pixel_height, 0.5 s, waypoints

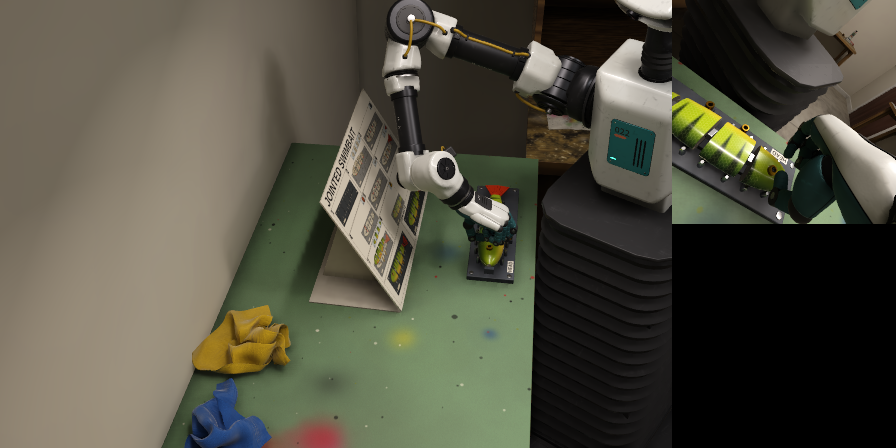R 259 1164 1361, 7 100 -1, 98 -7 -17, 8, tips 18 30 106, 18 64 108, 7 44 72, -10 41 62, -21 39 57. Base. Camera 1226, -3 63 78, 100 5 0

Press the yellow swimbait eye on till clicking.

R490240067500500500494t500504500i501495500m500500502r500499504l500500502 B500500500
